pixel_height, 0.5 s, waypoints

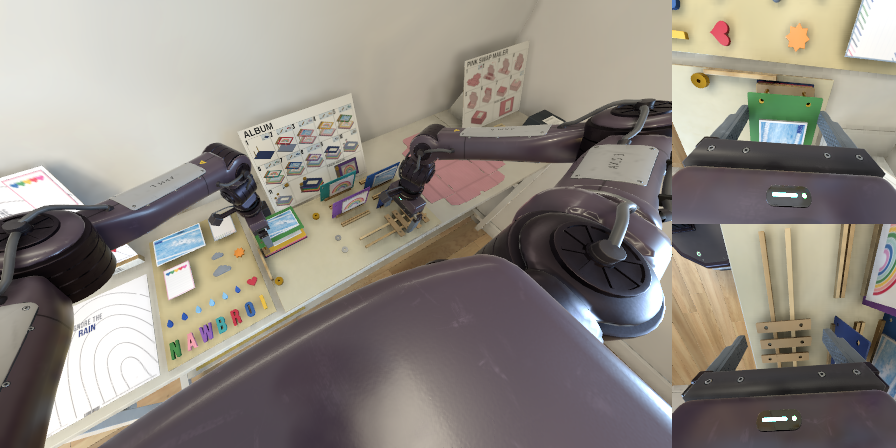R 209 623 418, 0 100 0, -50 0 86, 110. L -232 616 356, 0 100 0, -51 0 86, 99. Base. Head -31 58. Camera 701, 0 85 53, 100 0 0

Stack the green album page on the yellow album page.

R396218059 L262230081500501501489 B500500500
